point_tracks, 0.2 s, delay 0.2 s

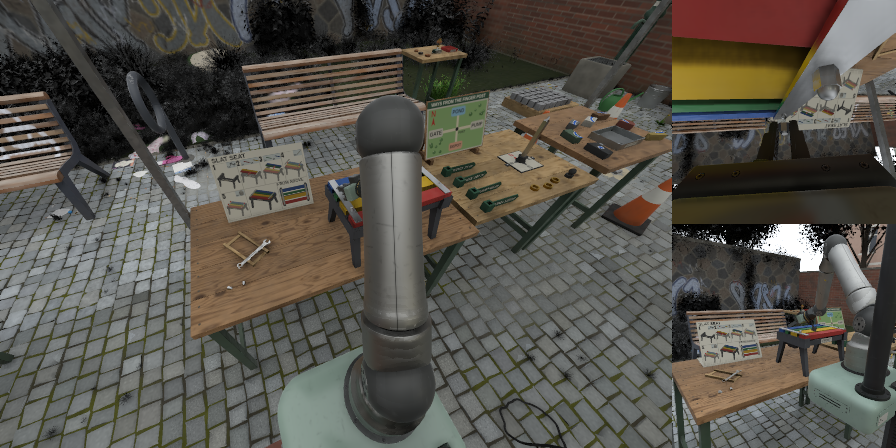R 27 -135 897, -51 -15 85, -80 45 -40, 14. Camera 862, 0 -67 -75
0: (361.7, 187.4, 0.795)
1: (345.8, 184.8, 0.904)
2: (338.6, 188.3, 0.890)

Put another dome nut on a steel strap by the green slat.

0: (358.6, 185.7, 0.804)
1: (341.9, 184.1, 0.910)
2: (337.6, 186.2, 0.902)
